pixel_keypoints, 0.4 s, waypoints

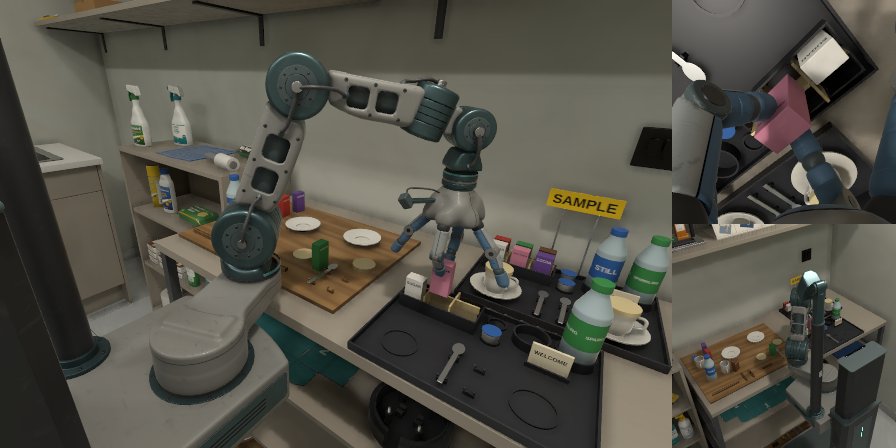R 215 79 681, -3 92 39, 59 -30 75, 21, tips 0 -21 157, 107 0 151, 0 19 157, -108 0 150. Base. Camera 1319, 3 -92 -39

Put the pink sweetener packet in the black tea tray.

R617477505604566512608558496t500504499i501500500m500494497r500500500 B500500500
